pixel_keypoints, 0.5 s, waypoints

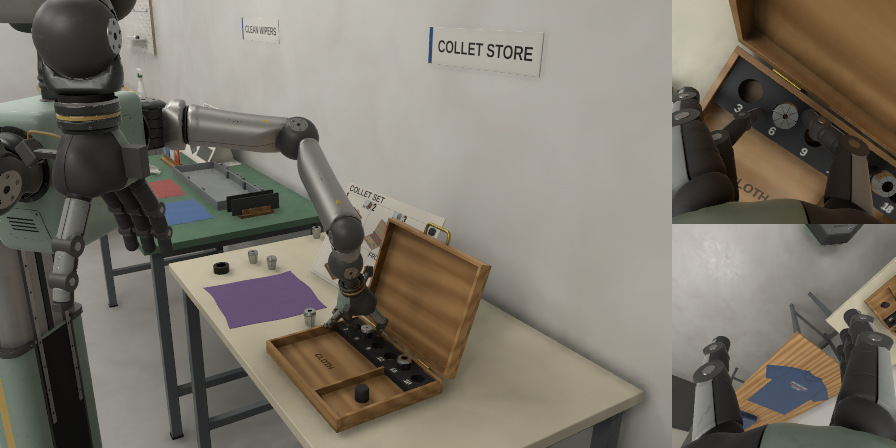R -241 43 658, 0 94 34, 28 -33 90, 126, tips 0 -75 145, 23 74 147, 0 74 147, -23 74 147. L 72 252 1485, 22 72 66, 87 16 -46, 41, tips 0 30 145, 23 -94 136, 0 -29 146, -23 -96 135. Base. Camera 788, -1 -94 -34

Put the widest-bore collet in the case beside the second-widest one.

R259395499 L515566512535626506510616508t500503500i500492493m500498500r500494494 B500500500
